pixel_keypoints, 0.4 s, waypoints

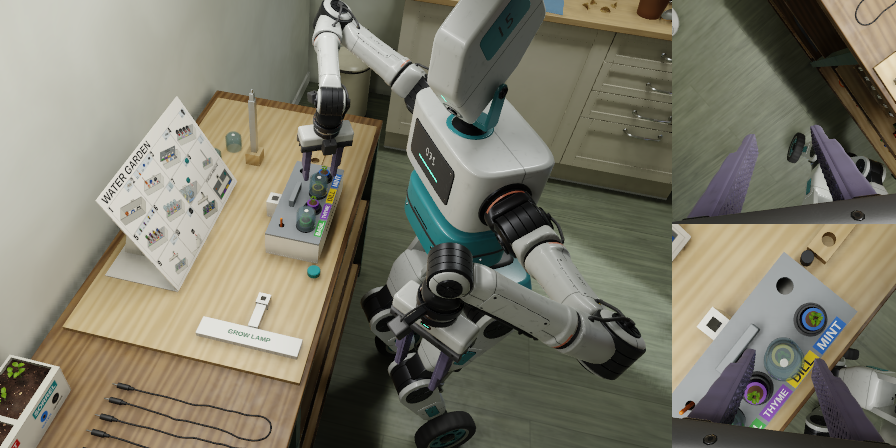R -43 -135 1510, -12 55 83, 95 -17 25, 64. L 139 244 977, -7 70 71, -74 -52 44, 60. Base. Camera 1148, 6 -70 -71

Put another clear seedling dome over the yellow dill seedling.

R485365512475421505490418498 L594653500562691500600735501 B500500500
